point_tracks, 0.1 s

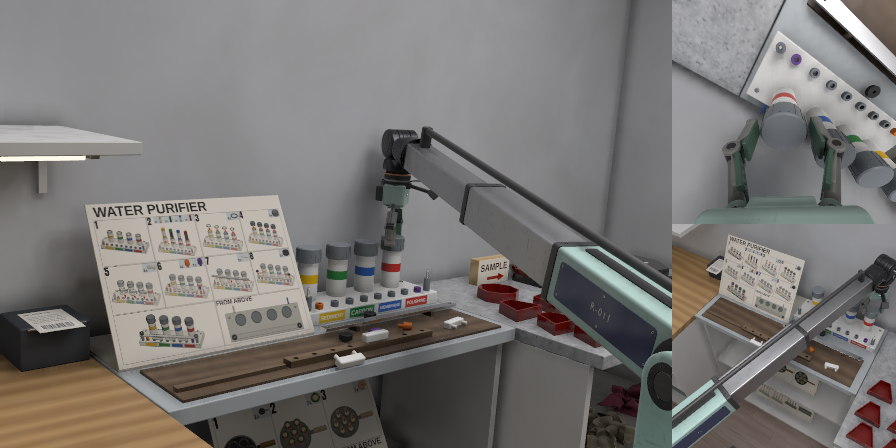R 137 36 1875, -6 98 17, -27 15 -95, 64. Base. Camera 495, 6 -98 -17
0: (395.6, 188.4, 1.854)
1: (395.3, 235.0, 1.915)
2: (388.4, 240.9, 1.835)
base: (0.000, 0.000, 0.000)

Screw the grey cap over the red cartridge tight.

0: (395.5, 188.5, 1.854)
1: (403.9, 236.5, 1.902)
2: (379.5, 239.4, 1.847)
